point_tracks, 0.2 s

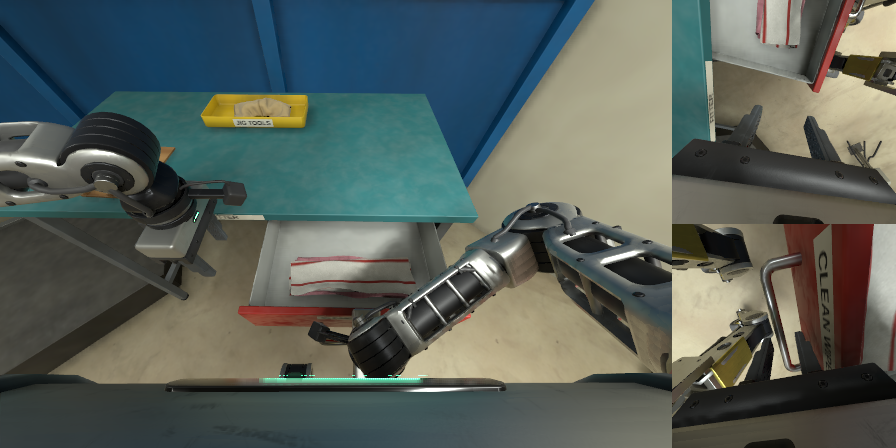R 53 249 473, 0 43 90, 1 -90 43, 31. L -214 49 392, 0 56 83, -1 83 -56, 59. Base. Head 0 55. Camera 1297, 0 -57 -82
0: (367.5, 344.0, 0.365)
1: (360.7, 355.0, 0.462)
2: (359.6, 327.7, 0.484)
10: (171.0, 209.4, 0.292)
11: (205.0, 272.8, 0.370)
12: (219.3, 231.9, 0.414)
base: (0.000, 0.000, 0.000)
head: (-0.002, 0.960)

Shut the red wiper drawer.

0: (367.2, 345.5, 0.372)
1: (360.3, 355.4, 0.470)
2: (359.3, 328.6, 0.491)
10: (171.2, 209.6, 0.293)
11: (205.1, 273.0, 0.370)
12: (219.4, 232.1, 0.414)
